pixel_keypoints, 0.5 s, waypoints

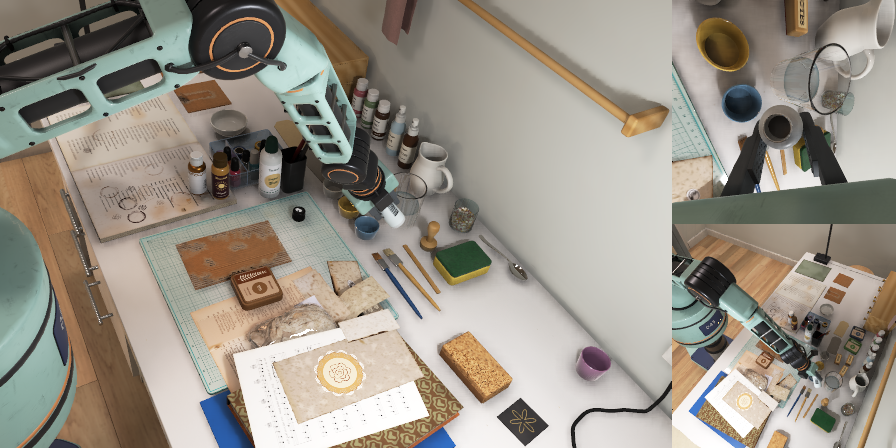R 99 -28 1198, 36 36 86, 75 -66 -4, 34. Camera 883, 12 -70 -70

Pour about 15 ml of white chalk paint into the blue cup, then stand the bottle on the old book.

R529441503542491501559467501
